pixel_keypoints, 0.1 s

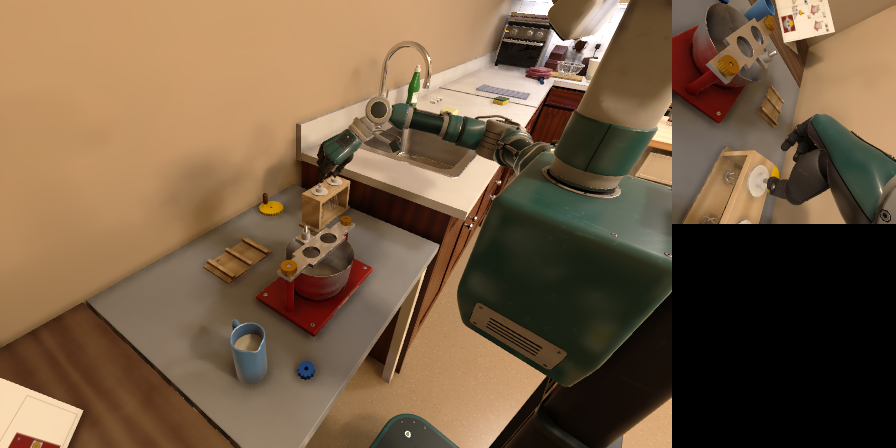R -21 -138 943, -37 56 74, -67 38 -63, 26, tips 15 18 124, 15 75 126, 6 43 74, -10 41 66, -21 39 60. Base. Camera 627, 7 -81 -58

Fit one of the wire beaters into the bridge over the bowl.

R507386521496423523483432517t499500501i500500500m500500500r500500500l501500500 B500500500
